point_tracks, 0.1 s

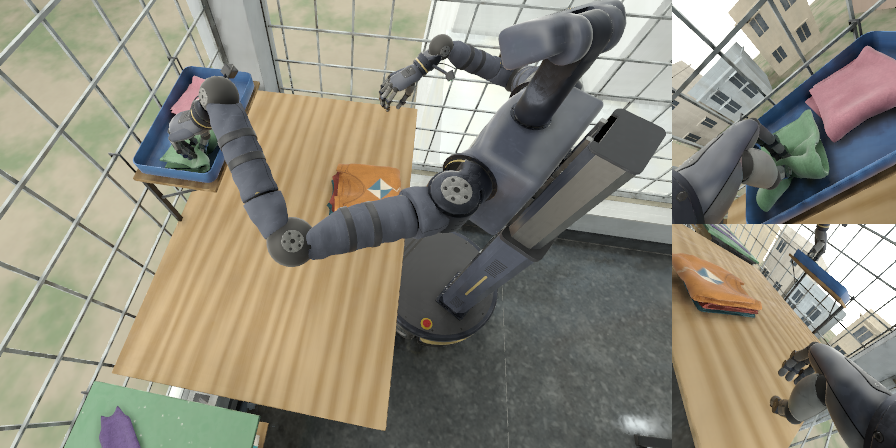R 194 -399 1160, -22 54 81, -88 24 -40, 31, tips 15 24 124, 21 70 125, 4 70 125, -13 70 122, -28 72 109. L -335 -191 837, -6 44 89, 98 19 -2, 3, tips 8 -36 125, 19 -52 125, 4 -56 126, -13 -50 123, -28 -49 109. Base. Camera 934, -2 -46 -89
0: (405.8, 73.7, 1.063)
1: (398.3, 104.7, 1.170)
2: (386.0, 106.3, 1.150)
3: (0.015, 0.024, 0.124)
4: (0.021, 0.070, 0.125)
5: (0.004, 0.070, 0.125)
6: (-0.013, 0.070, 0.122)
7: (-0.028, 0.072, 0.109)
10: (181.7, 108.8, 0.730)
11: (202.8, 146.1, 0.837)
12: (193.6, 144.3, 0.837)
13: (0.008, -0.036, 0.125)
14: (0.019, -0.052, 0.125)
15: (0.004, -0.056, 0.126)
16: (-0.013, -0.050, 0.123)
17: (-0.028, -0.049, 0.109)
base: (0.000, 0.000, 0.000)

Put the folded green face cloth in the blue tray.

0: (405.6, 73.8, 1.063)
1: (398.1, 104.7, 1.170)
2: (385.9, 106.3, 1.150)
6: (-0.012, 0.069, 0.121)
7: (-0.028, 0.071, 0.109)
10: (181.8, 109.6, 0.732)
11: (202.4, 146.6, 0.839)
12: (194.5, 145.1, 0.840)
13: (0.017, -0.061, 0.115)
14: (0.020, -0.042, 0.121)
15: (0.004, -0.051, 0.123)
16: (-0.013, -0.054, 0.123)
17: (-0.029, -0.055, 0.110)
